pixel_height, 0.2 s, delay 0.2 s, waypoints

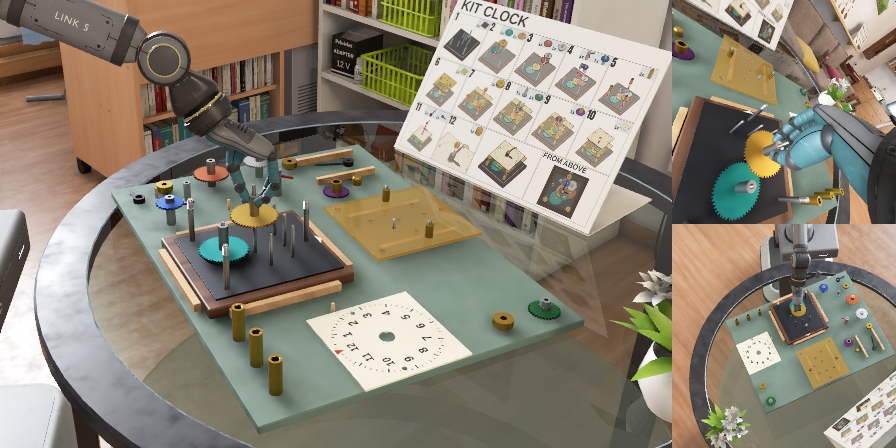R -95 529 1012, 0 100 0, 99 0 -14, 6, tips 12 29 104, 20 48 105, 6 47 105. Base. Camera 649, 1 49 87, 100 -3 0

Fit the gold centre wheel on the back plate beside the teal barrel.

R253224075500499500494t500510496i499495499m499495498 B500500500
